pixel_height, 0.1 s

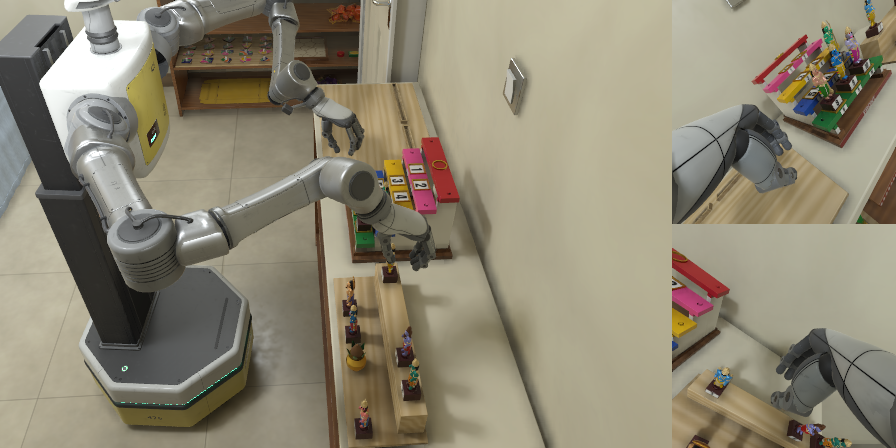R 140 816 781, 1 100 0, 100 -1 5, 28, tips 15 29 134, 25 73 136, 6 72 136, -11 73 131. L 34 943 1312, 20 98 -7, -92 21 34, 27, tips 15 -29 134, 25 -72 135, 6 -73 135, -11 -73 131. Base. Camera 1045, 1 68 73, 100 -1 0

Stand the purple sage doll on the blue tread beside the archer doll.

R406279225499499501501t500500500i500500500m500500500 L343148101500500500499t500501500i500501500m500501500 B500500500
